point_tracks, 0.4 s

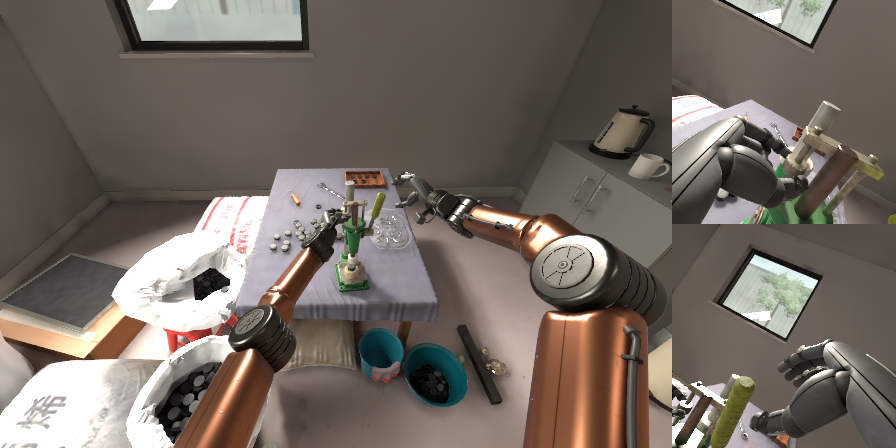R 171 -84 785, -54 17 82, -10 -98 14, 50, tips 12 8 105, 18 71 105, 3 71 105, -10 72 102. L 29 -32 937, 76 -19 62, 63 48 -62, 12, tips 12 -22 104, 13 -58 105, 5 -36 54, -8 -34 49. Camera 880, 0 -79 -62
0: (431.1, 180.2, 0.687)
1: (397.6, 205.3, 0.780)
2: (394.3, 180.9, 0.790)
3: (0.012, 0.008, 0.105)
4: (0.018, 0.071, 0.105)
5: (0.003, 0.071, 0.105)
6: (-0.010, 0.072, 0.102)
10: (314.8, 220.1, 0.862)
11: (346.8, 215.6, 0.927)
12: (340.6, 211.3, 0.947)
13: (0.012, -0.022, 0.104)
14: (0.013, -0.058, 0.105)
15: (0.005, -0.036, 0.054)
16: (-0.008, -0.034, 0.049)

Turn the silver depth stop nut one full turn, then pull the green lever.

0: (431.0, 180.3, 0.687)
1: (397.5, 205.4, 0.781)
2: (394.2, 181.0, 0.791)
6: (-0.010, 0.071, 0.102)
10: (315.0, 220.1, 0.862)
11: (347.3, 216.0, 0.926)
12: (340.3, 211.0, 0.948)
13: (0.012, -0.019, 0.104)
14: (0.012, -0.059, 0.105)
15: (0.005, -0.036, 0.059)
16: (-0.008, -0.034, 0.053)
